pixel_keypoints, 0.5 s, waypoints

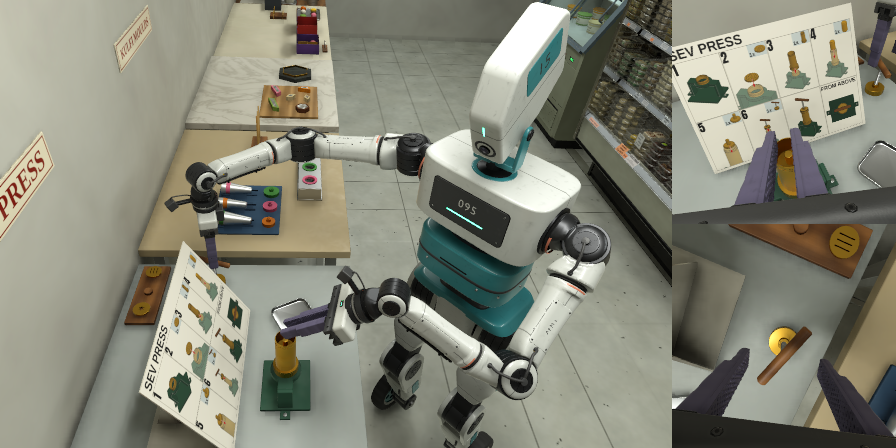R -352 82 1409, -5 77 63, -28 -62 73, 85. L -103 229 1092, -84 32 43, 16 -61 77, 17. Base. Camera 1103, 5 -77 -63

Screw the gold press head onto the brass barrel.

R374525536381586540377555529 L541620448491637443490659442 B500500500
